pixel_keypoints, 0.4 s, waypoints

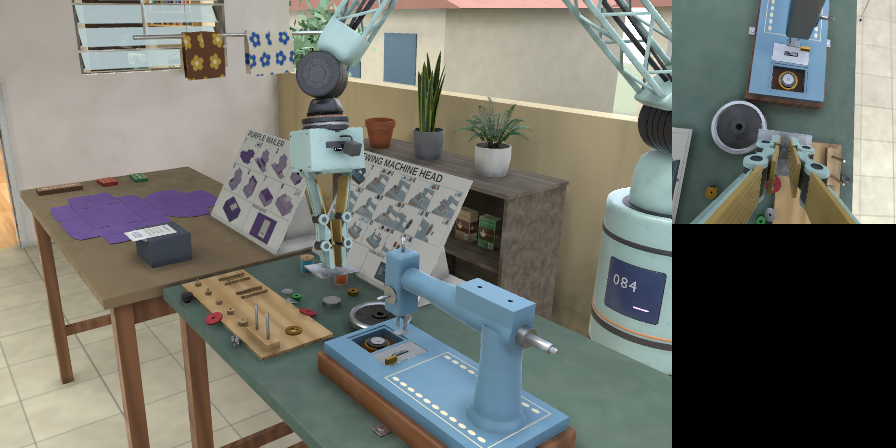R -5 61 1191, 6 99 10, -84 11 -53, 13. Base. Camera 610, -1 -95 -32

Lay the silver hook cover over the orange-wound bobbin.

R527500414541597415528601417 B500500500
